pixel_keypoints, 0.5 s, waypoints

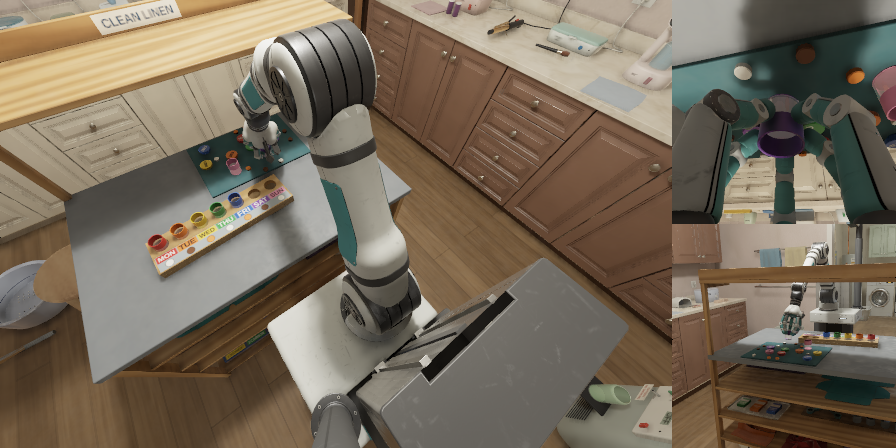R -246 -265 860, -16 16 97, -82 -57 -4, 33, tips 0 -26 147, 22 -6 147, 13 18 146, -14 21 146, -25 -8 147. Base. Camera 676, 0 -52 -85

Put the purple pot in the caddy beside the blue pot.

R407396413422430421413420427t500509496i487503494m493491494r507488494l514505493
